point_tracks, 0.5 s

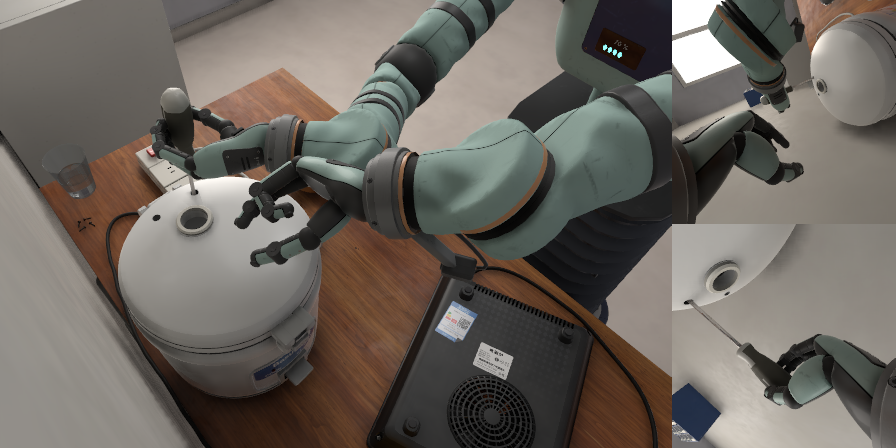R -171 -110 562, -70 -60 40, -72 58 -38, 23, tips 14 20 104, 20 56 105, 5 56 105. L -68 10 429, -81 56 16, 41 74 -54, 15, tips 13 -20 104, 13 -59 105, 5 -37 62. Camera 778, 1 -59 -80
0: (247.4, 184.3, 0.514)
1: (194.9, 112.4, 0.570)
2: (162.1, 132.5, 0.554)
3: (0.014, 0.020, 0.104)
4: (0.020, 0.056, 0.105)
5: (0.005, 0.056, 0.105)
10: (372.0, 150.8, 0.410)
11: (260.7, 251.3, 0.419)
12: (247.1, 219.6, 0.438)
13: (0.013, -0.020, 0.104)
14: (0.013, -0.059, 0.105)
15: (0.005, -0.037, 0.062)

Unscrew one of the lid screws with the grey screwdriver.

0: (242.9, 180.1, 0.515)
1: (186.1, 113.8, 0.571)
2: (164.4, 127.0, 0.561)
3: (0.015, 0.040, 0.099)
4: (0.019, 0.047, 0.102)
5: (0.005, 0.047, 0.101)
10: (372.2, 150.8, 0.410)
11: (260.9, 251.2, 0.419)
12: (247.4, 219.7, 0.438)
14: (0.012, -0.059, 0.105)
15: (0.005, -0.037, 0.063)
